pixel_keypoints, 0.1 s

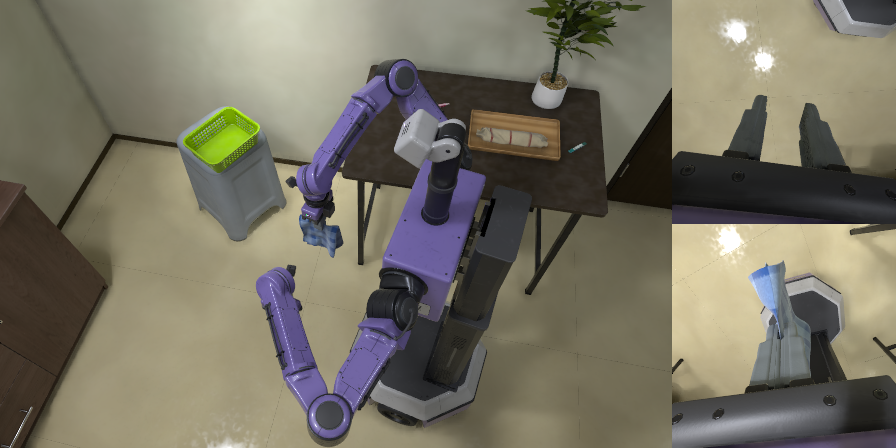R -46 0 1475, 4 54 84, 45 -76 47, 4. L -137 263 1416, 4 54 84, 89 36 -28, 35. Base. Camera 2186, -4 -54 -84

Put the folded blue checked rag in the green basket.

R480462500480505499486492502 L444614500458647500441635500 B551500498
